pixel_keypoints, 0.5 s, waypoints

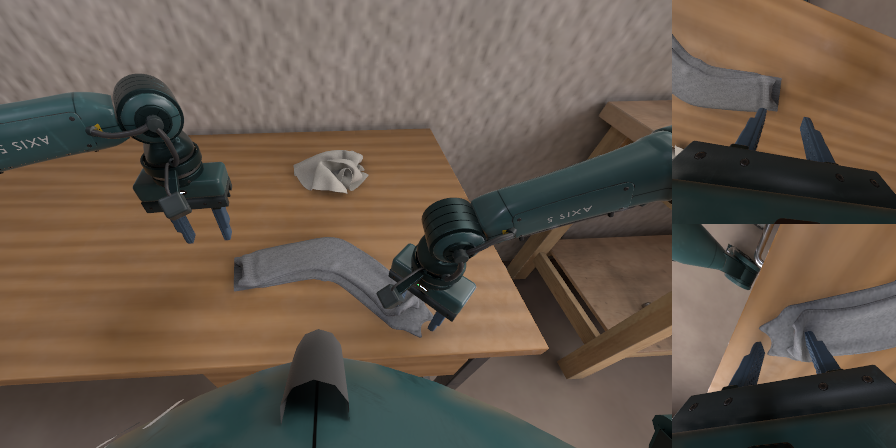R 138 148 503, 0 67 74, -73 -50 46, 58. L -210 15 481, 0 69 72, -99 9 -8, 49. Base. Head -3 47. Camera 1294, 0 -68 -73

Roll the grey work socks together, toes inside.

R594572518598651513559609514 L344423500 B500500500
